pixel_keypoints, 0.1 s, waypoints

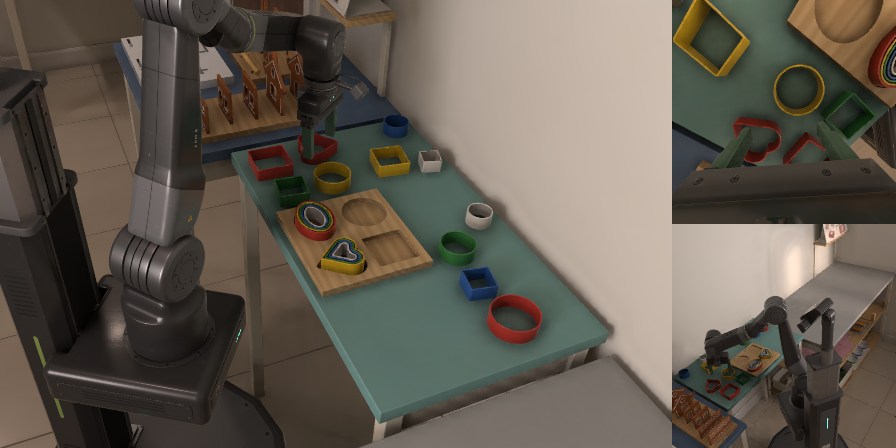R -34 -170 1466, -4 77 63, -44 55 -71, 87. Base. Camera 877, 4 -77 -64

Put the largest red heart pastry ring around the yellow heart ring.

R481287533491345531466380533 B500501500
